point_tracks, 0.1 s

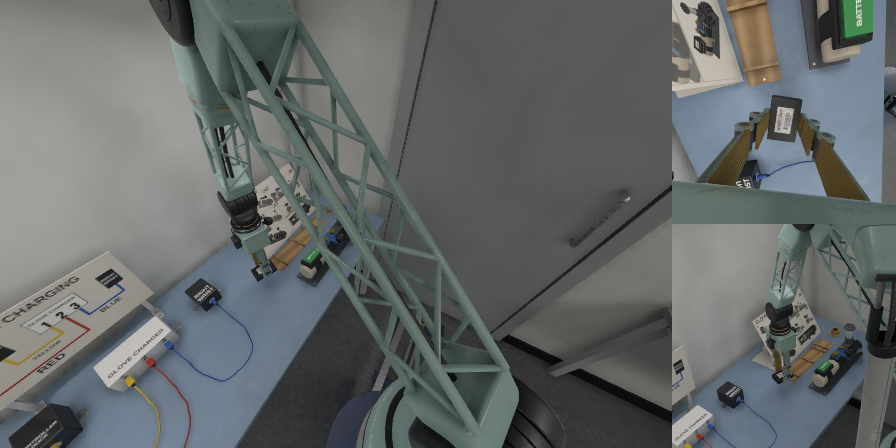R -289 171 886, -1 72 70, 64 54 -55, 54. Base. Head -14 44. Camera 857, 0 -72 -69
0: (254.8, 246.7, 0.803)
1: (257.7, 260.3, 0.907)
2: (266.4, 272.4, 0.866)
base: (0.000, 0.000, 0.000)
head: (-0.252, 0.764)

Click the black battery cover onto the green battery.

0: (265.6, 237.4, 0.790)
1: (267.5, 253.7, 0.889)
2: (277.1, 263.1, 0.856)
